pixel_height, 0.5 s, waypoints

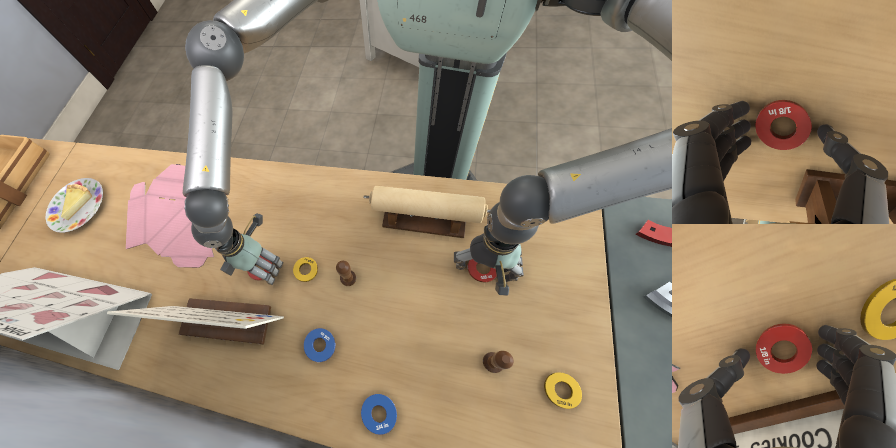R -341 789 277, 1 100 -1, 92 -1 -39, 79, tips 0 -50 145, 23 47 146, 0 47 146, -23 47 146. L 205 789 247, 1 100 -1, -99 1 13, 78, tips 0 49 145, 23 -47 146, 0 -47 146, -23 -47 146. Base. Camera 806, -15 89 43, 99 17 0

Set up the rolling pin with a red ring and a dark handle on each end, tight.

R258266008501500500469t500511500i500488501m500488501r500488501 L482266010500500501479t500492500i500513500m500510500r500513500 B500500500
